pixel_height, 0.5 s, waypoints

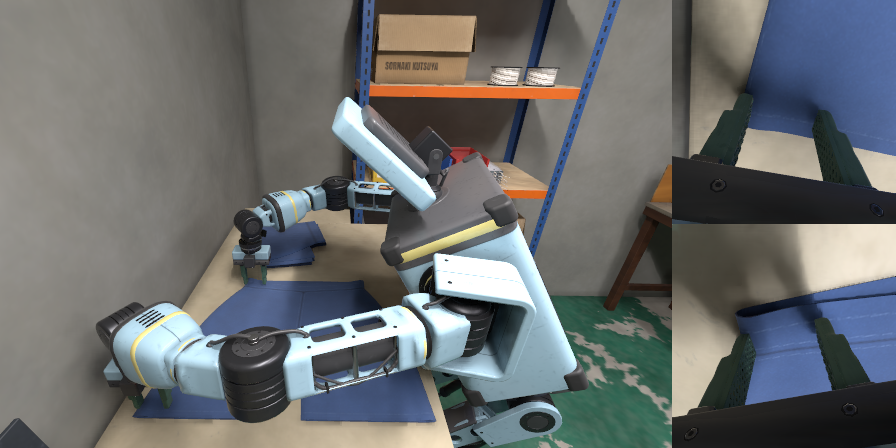R -258 651 878, 0 100 0, 100 0 1, 50. L -379 651 449, 0 100 0, 100 0 1, 50. Base. Camera 676, 1 45 89, 100 -1 0

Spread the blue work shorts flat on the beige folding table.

R254281016 L153403015 B500500500
